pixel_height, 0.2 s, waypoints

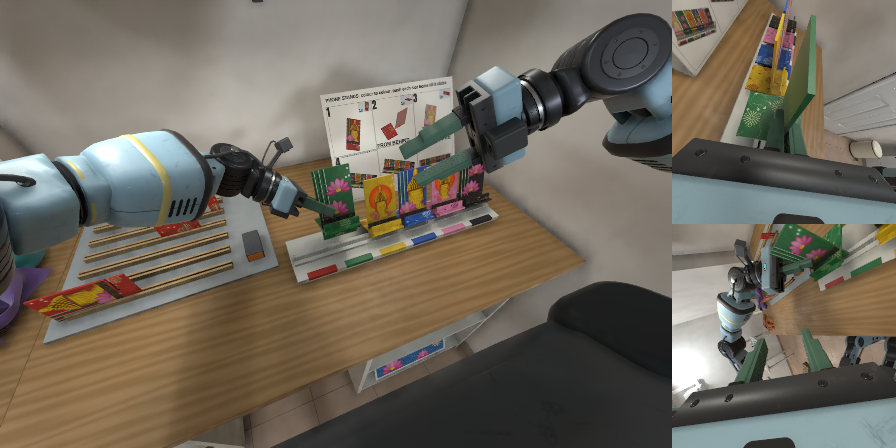R 112 195 294, -83 55 -6, 55 83 7, 48. L -17 370 385, 84 54 8, 34 -39 -86, 3. Base. Camera 512, 0 73 68, 100 0 0

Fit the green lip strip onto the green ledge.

R417163317500500500500 L327218115500500500497 B500500500
